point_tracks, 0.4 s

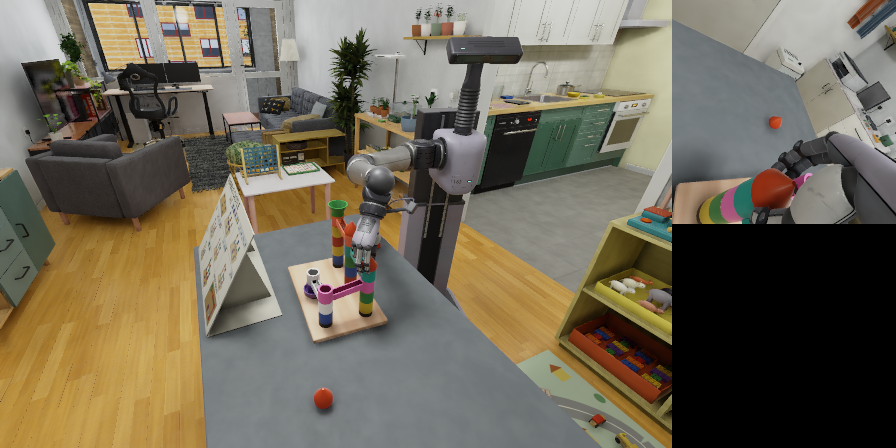R 78 98 769, 4 87 49, -47 45 -76, 31, tips 13 15 104, 20 59 105, 5 58 104, -8 36 47. Base. Camera 636, 0 -87 -49
0: (367.7, 220.0, 0.710)
1: (371.5, 258.0, 0.788)
2: (363.1, 269.7, 0.749)
3: (0.013, 0.015, 0.104)
4: (0.020, 0.059, 0.105)
5: (0.005, 0.058, 0.104)
6: (-0.008, 0.036, 0.047)
base: (0.000, 0.000, 0.000)

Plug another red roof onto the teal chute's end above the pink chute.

0: (367.5, 218.4, 0.705)
1: (372.0, 255.5, 0.788)
2: (362.1, 269.4, 0.743)
3: (0.013, 0.010, 0.104)
4: (0.020, 0.064, 0.105)
5: (0.005, 0.063, 0.105)
6: (-0.008, 0.036, 0.048)
